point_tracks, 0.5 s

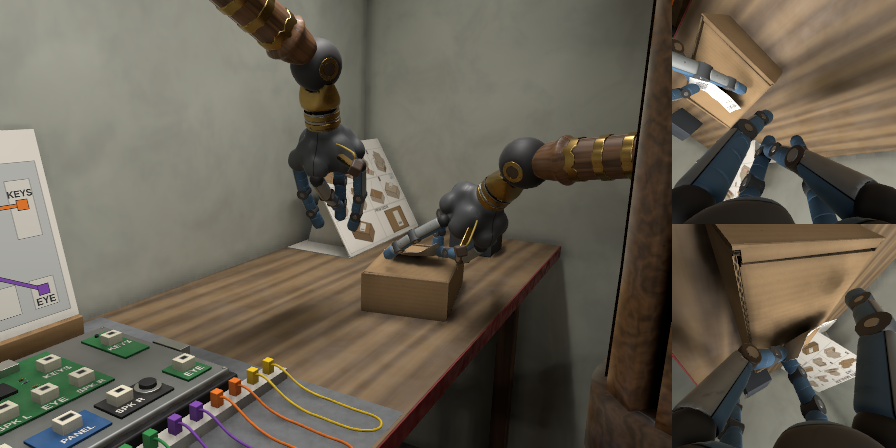R 207 45 1143, -33 50 80, -28 -86 42, 0, tips 0 -7 177, 115 0 177, 0 7 178, -127 0 173. L -3 -12 1056, 10 85 52, -31 53 -79, 0, tips 0 -27 161, 32 -5 189, -1 -35 190, -32 -3 189. Base. Camera 401, 1 -98 -22
0: (471.4, 214.4, 1.047)
1: (441.7, 250.0, 1.139)
2: (438.1, 241.1, 1.147)
3: (0.000, -0.007, 0.177)
4: (0.115, 0.000, 0.177)
5: (0.000, 0.007, 0.178)
6: (-0.127, 0.000, 0.173)
10: (326.1, 156.9, 0.993)
11: (331.4, 219.3, 1.048)
12: (334.8, 213.7, 1.064)
13: (0.000, -0.027, 0.161)
14: (0.032, -0.005, 0.189)
15: (-0.001, -0.035, 0.190)
16: (-0.032, -0.003, 0.189)
base: (0.000, 0.000, 0.000)

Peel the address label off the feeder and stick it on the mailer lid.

0: (473.1, 214.4, 1.049)
1: (441.6, 250.2, 1.139)
2: (437.6, 241.4, 1.147)
3: (0.001, 0.006, 0.169)
5: (-0.001, -0.013, 0.165)
6: (-0.129, 0.000, 0.171)
10: (342.4, 157.4, 1.033)
11: (346.7, 217.5, 1.087)
12: (349.7, 212.1, 1.103)
13: (0.000, -0.028, 0.160)
15: (-0.001, -0.033, 0.189)
